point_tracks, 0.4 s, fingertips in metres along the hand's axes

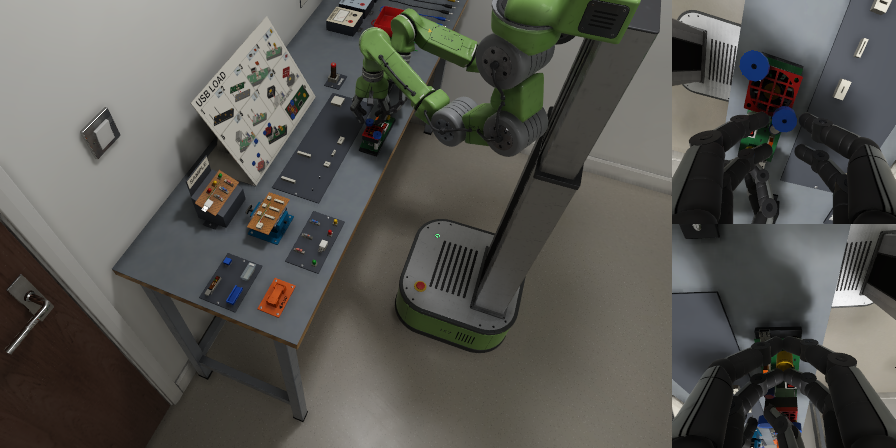R 168 -362 1602, -14 80 58, 92 33 -23, 0, tips 18 -7 146, 18 6 146, -18 6 145, -18 -7 145. L 103 -325 1540, 1 58 81, -99 -10 8, 30, tips 19 22 146, 18 -23 147, -18 -20 146, -18 20 146. Base. Camera 1997, -1 -58 -81
0: (396.4, 70.4, 1.533)
1: (385.3, 106.8, 1.604)
2: (391.3, 108.6, 1.600)
3 thumb: (0.018, -0.007, 0.146)
4 index: (0.018, 0.006, 0.146)
5 middle: (-0.018, 0.006, 0.145)
6 ring: (-0.018, -0.007, 0.145)
10: (371.1, 83.4, 1.442)
11: (361.0, 114.7, 1.542)
12: (377.4, 116.1, 1.538)
13 thumb: (0.019, 0.022, 0.146)
14 index: (0.018, -0.023, 0.147)
15 middle: (-0.018, -0.020, 0.146)
16 ring: (-0.018, 0.020, 0.146)
base: (0.000, 0.000, 0.000)

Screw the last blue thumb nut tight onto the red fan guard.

0: (396.1, 72.8, 1.539)
1: (385.6, 109.0, 1.611)
2: (391.5, 110.7, 1.607)
3 thumb: (0.018, -0.004, 0.145)
4 index: (0.018, 0.003, 0.145)
5 middle: (-0.018, 0.002, 0.144)
6 ring: (-0.018, -0.004, 0.144)
10: (365.4, 84.6, 1.440)
11: (358.2, 120.8, 1.527)
12: (369.2, 112.4, 1.548)
13 thumb: (0.019, 0.023, 0.146)
14 index: (0.018, -0.023, 0.146)
15 middle: (-0.018, -0.023, 0.146)
16 ring: (-0.018, 0.023, 0.146)
